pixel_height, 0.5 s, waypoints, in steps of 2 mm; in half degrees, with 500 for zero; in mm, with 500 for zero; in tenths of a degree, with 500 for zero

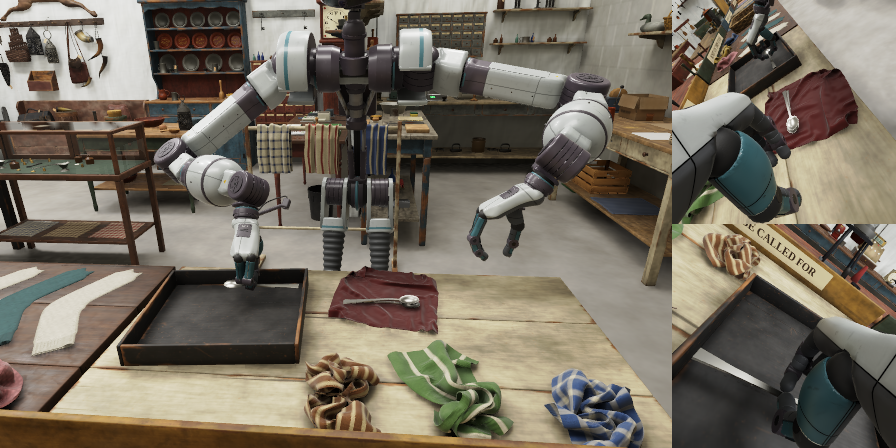R -222 553 1001, -1 100 -3, -8 -3 -100, 0, tips 24 44 133, 28 68 136, 9 55 81. L 370 448 972, 0 100 -1, 100 0 3, 41, tips 21 -27 153, 29 -89 155, 6 -88 155. Base. Camera 1402, -1 36 93, 100 2 0

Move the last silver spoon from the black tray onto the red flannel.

R254274442500500500500t501505497i501496498m500500500 L494249477500500500501t500500500i500500500m500500500 B500500500
